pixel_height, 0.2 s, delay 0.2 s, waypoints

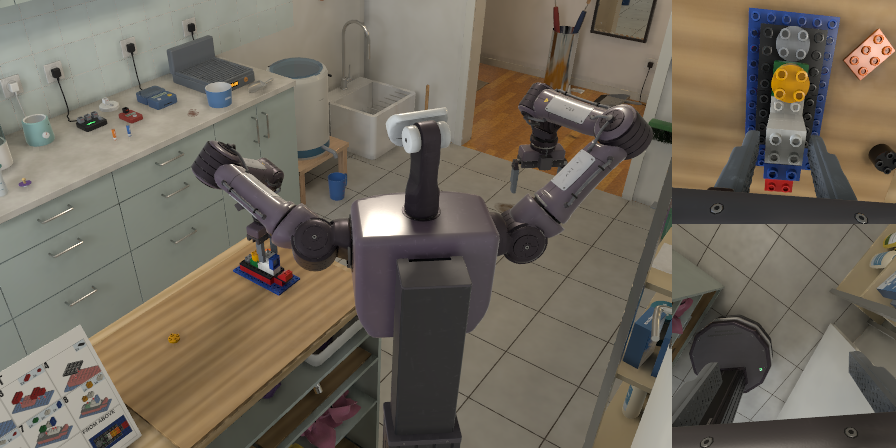R 526 935 1529, 0 100 0, 100 0 5, 110. L -222 1170 1557, 1 100 -1, 61 0 79, 42. Base. Camera 1270, -1 56 83, 100 2 0

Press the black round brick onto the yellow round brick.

R534186335500500500500 L267246124501501501500 B500500500
